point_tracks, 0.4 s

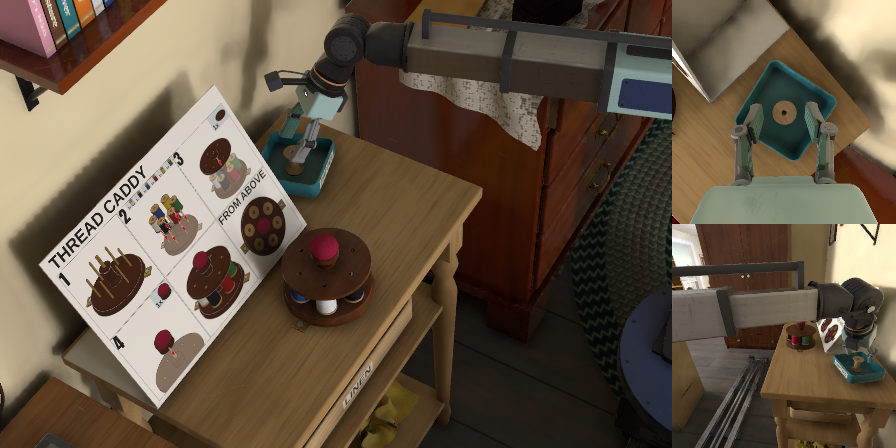R -75 -142 1954, -42 70 57, -31 -71 64, 55. Camera 2207, -7 -65 -75
0: (320.4, 89.6, 1.885)
1: (298.3, 156.4, 1.930)
2: (286.1, 128.4, 1.978)

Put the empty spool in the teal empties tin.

0: (338.1, 52.2, 1.838)
1: (318.8, 129.5, 1.870)
2: (298.7, 86.3, 1.943)
